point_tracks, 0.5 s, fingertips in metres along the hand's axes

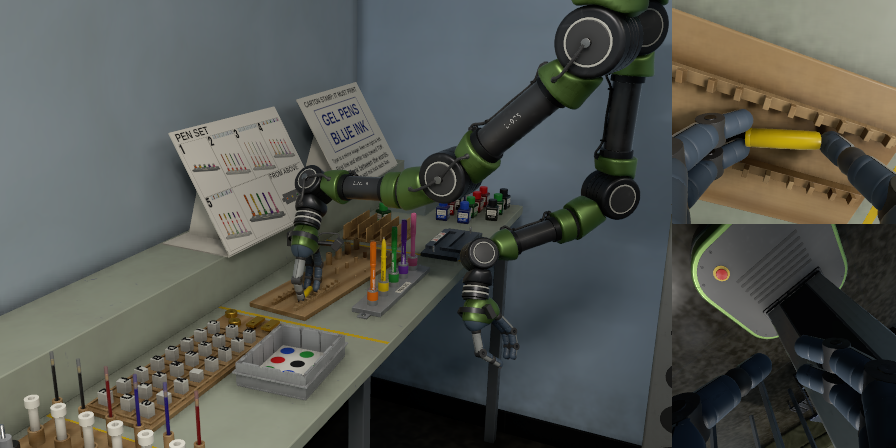R 375 298 1746, 48 87 10, 77 -47 44, 17, tips 0 -18 145, 12 16 147, -12 16 147. L -66 147 1751, 1 95 31, -32 29 -90, 48, tips 0 34 145, 12 -30 147, -12 -32 147. Base. Camera 1545, 0 -95 -30
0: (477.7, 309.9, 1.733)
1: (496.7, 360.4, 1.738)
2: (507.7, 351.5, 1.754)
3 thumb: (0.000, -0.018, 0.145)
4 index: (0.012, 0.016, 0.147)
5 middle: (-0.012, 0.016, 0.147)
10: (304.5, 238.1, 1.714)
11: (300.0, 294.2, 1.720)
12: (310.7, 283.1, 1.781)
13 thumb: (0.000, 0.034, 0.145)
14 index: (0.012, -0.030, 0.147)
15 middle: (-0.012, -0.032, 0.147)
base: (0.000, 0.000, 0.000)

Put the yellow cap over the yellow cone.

0: (477.6, 309.9, 1.733)
1: (496.6, 360.4, 1.738)
2: (507.7, 351.4, 1.754)
5 middle: (-0.012, 0.016, 0.146)
10: (304.4, 227.9, 1.707)
11: (301.2, 282.9, 1.721)
12: (309.4, 274.6, 1.767)
13 thumb: (0.000, 0.029, 0.145)
14 index: (0.012, -0.029, 0.146)
15 middle: (-0.012, -0.029, 0.146)
